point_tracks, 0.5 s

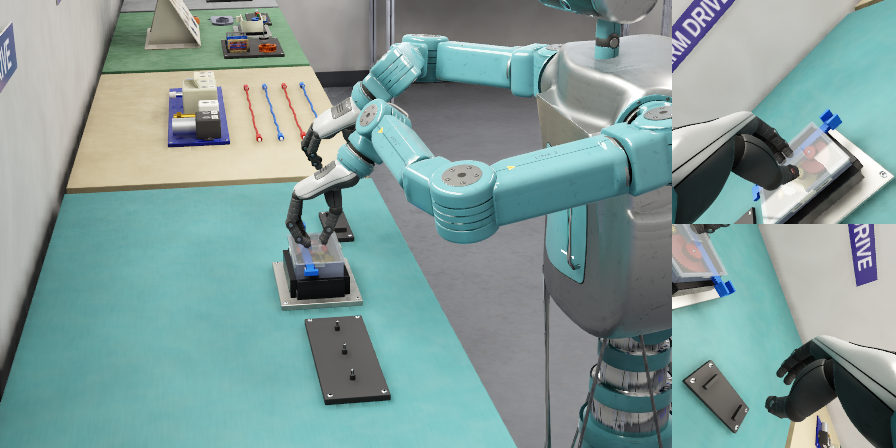R -9 -117 2077, -6 69 72, -99 4 -12, 30, tips 15 24 124, 21 70 125, 4 69 125. L -34 22 1860, -2 94 34, 99 -1 10, 13, tips 15 -34 124, 20 -61 125, 4 -62 125. Base. Camera 738, -1 -94 -34
0: (333.9, 110.6, 1.991)
1: (343.4, 159.7, 2.080)
2: (316.5, 160.5, 2.074)
3: (0.015, 0.024, 0.124)
4: (0.021, 0.070, 0.125)
5: (0.004, 0.069, 0.125)
10: (315.8, 167.1, 1.819)
11: (324.2, 236.1, 1.862)
12: (304.7, 236.3, 1.859)
13: (0.015, -0.034, 0.124)
14: (0.020, -0.061, 0.125)
15: (0.004, -0.062, 0.125)
base: (0.000, 0.000, 0.000)

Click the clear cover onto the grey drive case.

0: (333.9, 110.8, 1.991)
1: (343.7, 159.8, 2.080)
2: (316.4, 160.7, 2.074)
3: (0.015, 0.023, 0.124)
4: (0.021, 0.070, 0.126)
10: (315.8, 166.9, 1.819)
11: (327.4, 235.8, 1.863)
12: (301.4, 236.1, 1.858)
13: (0.015, -0.028, 0.124)
14: (0.020, -0.066, 0.126)
15: (0.004, -0.066, 0.125)
